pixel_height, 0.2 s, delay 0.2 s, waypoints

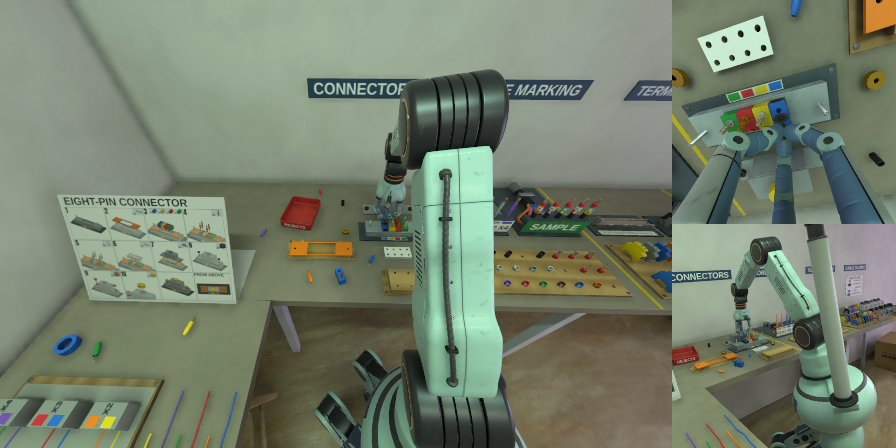R 175 536 574, 0 100 -1, -69 1 72, 0, tips 0 -8 146, 7 4 146, -7 4 146. Base. Head -45 45. Camera 609, 0 71 71, 100 0 0

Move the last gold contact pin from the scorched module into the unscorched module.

R382212103500500501501t500513493i486491490m515491490 B500500501
